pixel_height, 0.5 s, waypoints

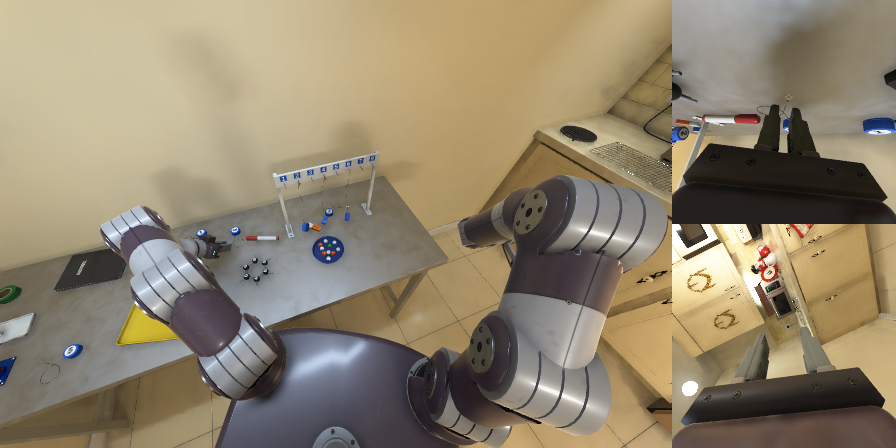R 530 447 352, 96 18 22, -23 96 18, 46. L -442 756 493, 26 76 59, -91 -1 41, 16. Base. Head 9 51. Camera 781, 0 78 63, 100 0 0

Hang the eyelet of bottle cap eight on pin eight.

R544225334 L226246015500500500500 B500500500 E499500
